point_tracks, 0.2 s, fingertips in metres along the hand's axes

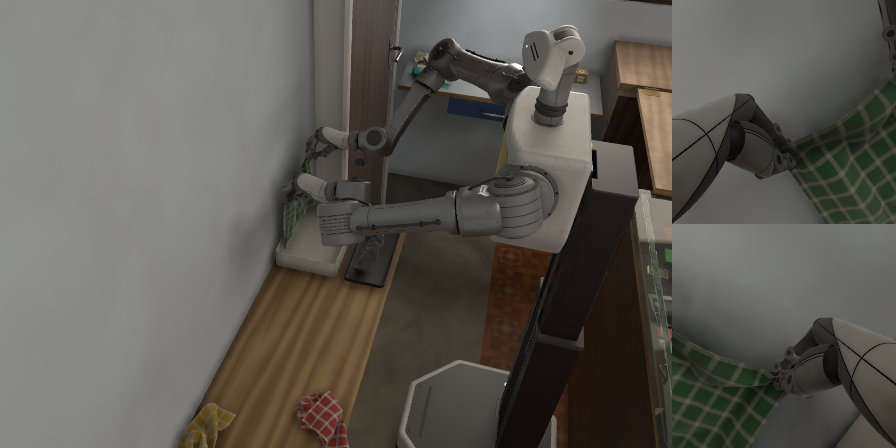R -83 -222 1938, -62 45 64, -73 -63 -26, 0, tips 18 46 135, 29 52 135, 7 52 136, -12 51 131. L -138 -83 1814, -60 41 69, 73 63 27, 0, tips 17 -42 135, 24 -52 135, 7 -51 134, -11 -52 131. Base. Camera 1371, 1 -75 -66
0: (332.3, 134.0, 1.861)
1: (311.5, 156.3, 1.940)
2: (306.9, 152.2, 1.935)
3 thumb: (0.018, 0.046, 0.135)
4 index: (0.029, 0.052, 0.135)
5 middle: (0.007, 0.052, 0.136)
6 ring: (-0.012, 0.051, 0.131)
10: (312.1, 177.2, 1.732)
11: (291.8, 197.6, 1.817)
12: (286.8, 193.4, 1.812)
13 thumb: (0.017, -0.042, 0.135)
14 index: (0.024, -0.052, 0.135)
15 middle: (0.007, -0.051, 0.134)
16 ring: (-0.011, -0.052, 0.131)
base: (0.000, 0.000, 0.000)

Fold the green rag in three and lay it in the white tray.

0: (333.9, 135.1, 1.864)
1: (313.3, 157.6, 1.943)
2: (308.7, 153.5, 1.938)
3 thumb: (0.021, 0.073, 0.123)
4 index: (0.021, 0.038, 0.129)
5 middle: (0.006, 0.043, 0.132)
10: (313.8, 178.8, 1.733)
11: (293.7, 199.3, 1.819)
12: (288.7, 195.1, 1.813)
13 thumb: (0.021, -0.070, 0.123)
14 index: (0.021, -0.038, 0.128)
15 middle: (0.006, -0.043, 0.131)
16 ring: (-0.012, -0.052, 0.131)
